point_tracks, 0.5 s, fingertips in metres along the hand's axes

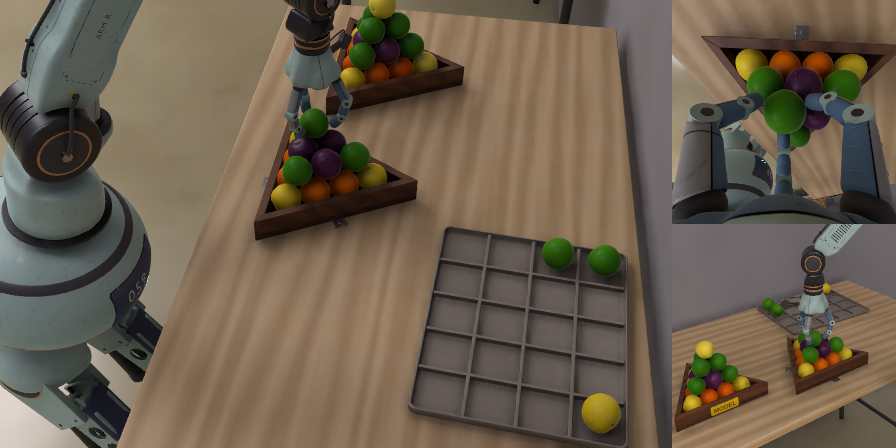R -39 -186 1583, 0 71 70, 39 65 -66, 55, tips 0 -35 146, 30 18 146, -31 17 147. Base. Camera 1113, 0 -71 -70
0: (311.5, 60.3, 1.499)
1: (305.0, 105.5, 1.608)
2: (320.7, 129.7, 1.558)
3 thumb: (0.000, -0.035, 0.146)
4 index: (0.030, 0.018, 0.146)
5 middle: (-0.031, 0.017, 0.147)
base: (0.000, 0.000, 0.000)

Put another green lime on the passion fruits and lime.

0: (331.1, 44.8, 1.454)
1: (323.9, 92.3, 1.564)
2: (341.5, 116.9, 1.513)
3 thumb: (0.000, -0.036, 0.146)
4 index: (0.031, 0.018, 0.146)
5 middle: (-0.031, 0.018, 0.147)
